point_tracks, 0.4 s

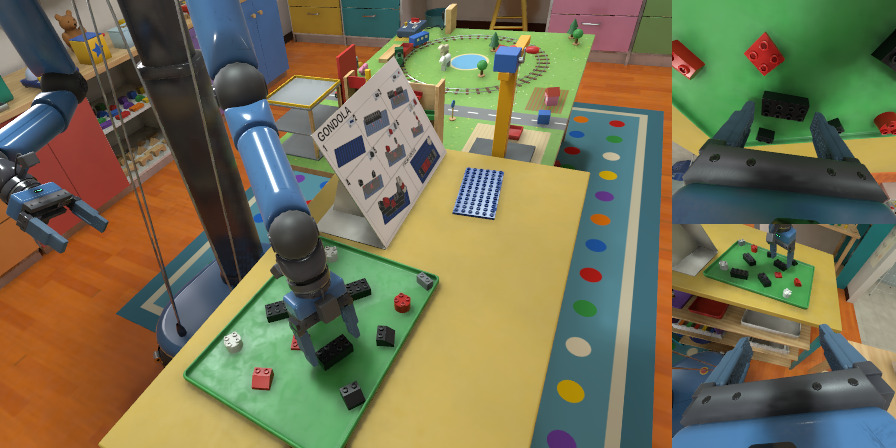R -488 18 870, 82 58 0, -25 34 -91, 94. L -7 207 795, 26 86 45, 81 -45 38, 79. Base. Camera 709, -12 -76 -64
0: (29.1, 196.2, 0.871)
1: (101.4, 222.3, 0.922)
2: (56.3, 243.9, 0.819)
10: (311.8, 287.2, 0.741)
11: (353.6, 326.5, 0.814)
12: (307.6, 357.4, 0.776)
base: (0.000, 0.000, 0.000)

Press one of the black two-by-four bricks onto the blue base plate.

0: (29.2, 196.3, 0.871)
1: (101.4, 222.3, 0.922)
2: (56.4, 243.9, 0.819)
10: (312.5, 293.8, 0.750)
11: (345.5, 337.5, 0.815)
12: (318.5, 356.2, 0.793)
